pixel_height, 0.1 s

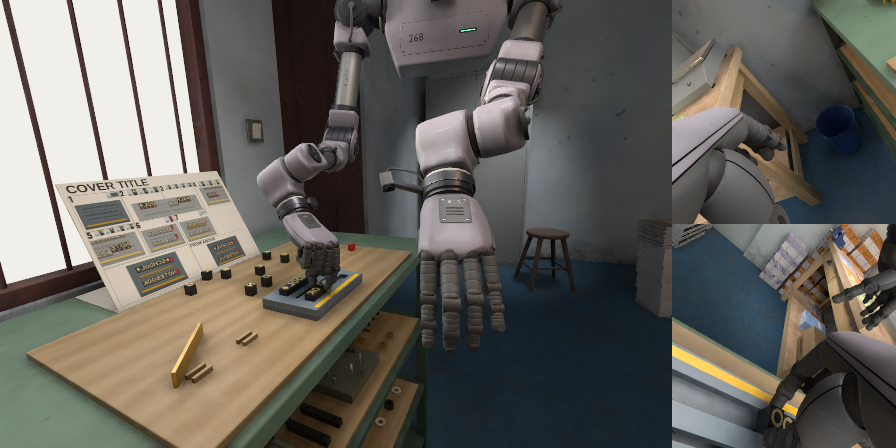R -44 237 577, -7 99 -11, 74 -2 -68, 6, tips 15 31 124, 22 60 125, 5 45 63, -12 43 56, -28 40 51. L 111 187 352, 0 100 0, 24 0 97, 96, tips 15 12 123, 26 -105 124, 5 -106 125, -16 -106 122, -40 -102 103. Base. Camera 292, -1 21 98, 100 5 0

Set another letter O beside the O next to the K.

R318284051500500500494t503512497i499488495m500500500r500500500l500500500 L436309104 B500500500
